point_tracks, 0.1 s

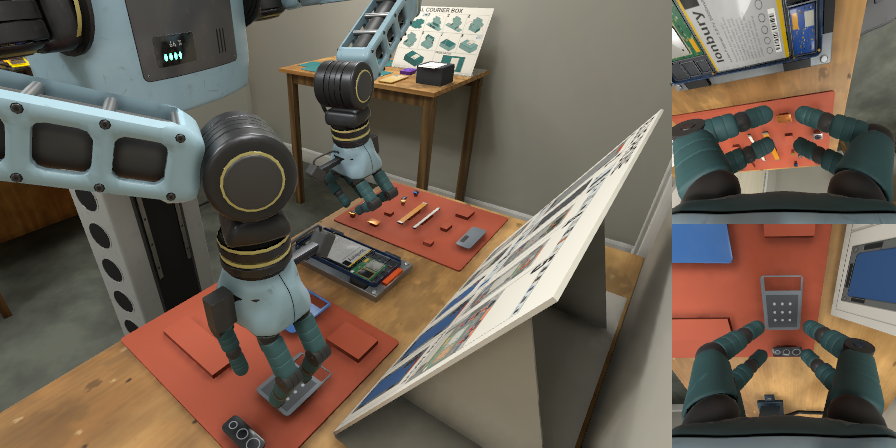R -65 145 424, 1 86 51, 75 33 -57, 39, tips 19 -28 131, 19 27 131, -19 27 131, -19 -28 131. L 45 -27 735, 15 79 59, -63 -39 67, 18, tips 19 17 109, 19 -17 109, -19 -17 109, -19 17 109. Base. Camera 405, -2 -86 -51
0: (258.1, 271.7, 0.363)
1: (252.3, 351.6, 0.441)
2: (291.1, 382.0, 0.407)
3: (0.019, -0.028, 0.131)
4: (0.019, 0.027, 0.131)
5: (-0.019, 0.027, 0.131)
6: (-0.019, -0.028, 0.131)
10: (352.0, 146.5, 0.664)
11: (353.6, 204.0, 0.748)
12: (368.3, 211.9, 0.722)
13: (0.019, 0.017, 0.109)
14: (0.019, -0.017, 0.109)
15: (-0.019, -0.017, 0.109)
16: (-0.019, 0.017, 0.109)
base: (0.000, 0.000, 0.000)

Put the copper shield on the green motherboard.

0: (257.7, 271.2, 0.363)
1: (252.0, 351.4, 0.441)
2: (290.5, 381.5, 0.408)
4: (0.019, 0.028, 0.131)
5: (-0.019, 0.028, 0.131)
10: (380.0, 145.5, 0.707)
11: (370.4, 203.6, 0.783)
12: (387.2, 209.9, 0.761)
14: (0.019, -0.016, 0.109)
15: (-0.019, -0.017, 0.110)
16: (-0.019, 0.017, 0.110)
